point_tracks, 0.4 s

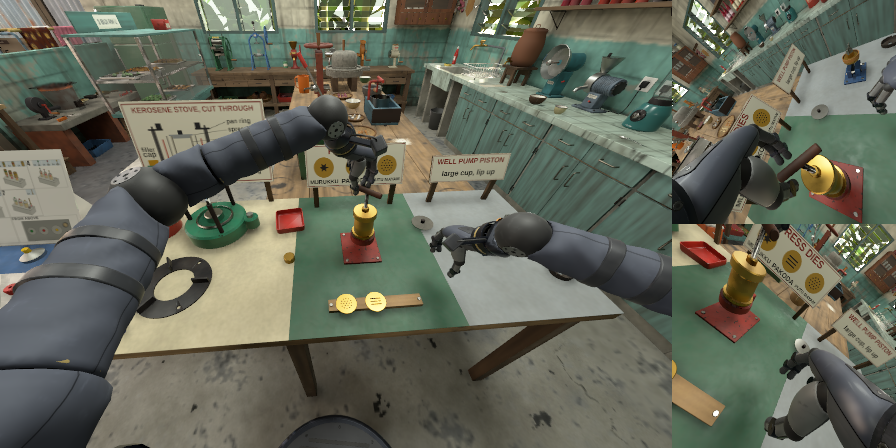R 275 92 573, 0 74 68, -12 -67 73, 64, tips 15 7 124, 24 86 125, 6 86 125, -10 40 66, -21 39 59. L 66 -98 584, 0 71 71, -66 53 -53, 28, tips 16 -25 124, 23 -68 125, 6 -67 125, -10 -42 57, -22 -41 52. Base. Camera 568, 0 -73 -68
0: (460.5, 224.5, 0.491)
1: (450.8, 272.6, 0.542)
2: (435.2, 246.6, 0.603)
3: (0.015, 0.007, 0.124)
4: (0.024, 0.086, 0.125)
5: (0.006, 0.086, 0.125)
6: (-0.010, 0.040, 0.066)
7: (-0.021, 0.039, 0.059)
10: (364.3, 140.8, 0.499)
11: (354.5, 189.5, 0.571)
12: (365.6, 181.3, 0.597)
13: (0.016, -0.025, 0.124)
14: (0.023, -0.068, 0.125)
15: (0.006, -0.067, 0.125)
16: (-0.010, -0.042, 0.057)
17: (-0.022, -0.041, 0.052)
base: (0.000, 0.000, 0.000)

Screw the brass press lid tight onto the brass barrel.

0: (460.7, 224.6, 0.492)
1: (451.1, 272.6, 0.542)
2: (435.4, 246.6, 0.603)
10: (369.6, 136.6, 0.516)
11: (354.2, 188.0, 0.577)
12: (374.5, 173.3, 0.625)
13: (0.015, -0.003, 0.124)
14: (0.023, -0.090, 0.125)
15: (0.006, -0.090, 0.125)
16: (-0.010, -0.040, 0.063)
17: (-0.021, -0.039, 0.058)
